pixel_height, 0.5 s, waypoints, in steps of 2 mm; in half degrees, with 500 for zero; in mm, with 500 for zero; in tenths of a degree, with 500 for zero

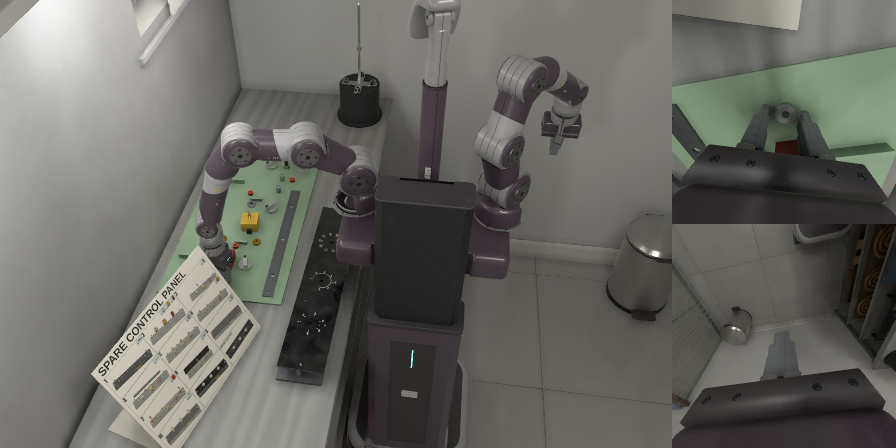R 567 1170 1499, 3 98 20, -99 0 17, 0. L -385 1469 1313, 0 100 0, -87 0 49, 40. Base. Camera 2309, -2 69 72, 100 3 0

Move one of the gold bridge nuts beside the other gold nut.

R553148570501500500500 L217270437500500501500 B500500499
